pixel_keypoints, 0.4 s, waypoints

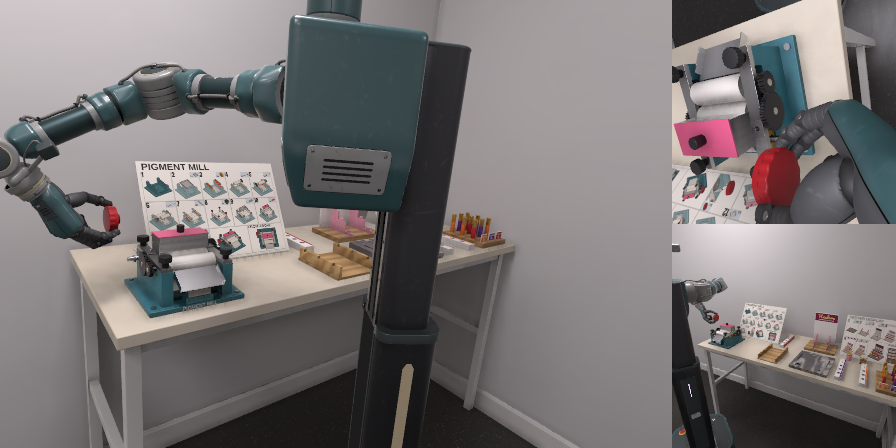R -479 -10 860, 36 5 93, 25 96 -15, 48, tips 16 15 124, 24 78 125, 6 78 125, -10 43 56, -22 42 51. Base. Camera 1213, 9 -97 -24

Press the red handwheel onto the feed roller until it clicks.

R219545525273526521277561523t504549481i498475494m500475491r500500500l500500500 B500500499
